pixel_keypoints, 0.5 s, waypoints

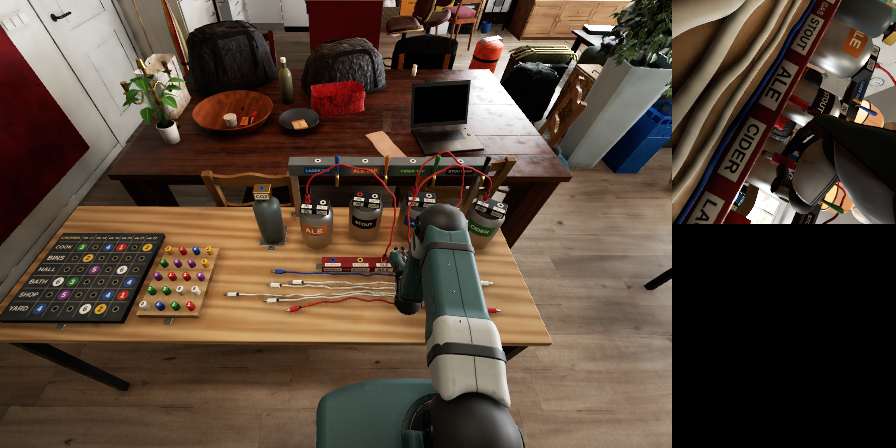R 265 104 1072, 67 -33 67, -70 -58 41, 2, tips 16 35 106, 18 58 108, 7 45 63. Base. Camera 949, 0 -65 -76

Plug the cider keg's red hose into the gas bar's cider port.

R554565508573547512571544508t506524484i506476482m500500500
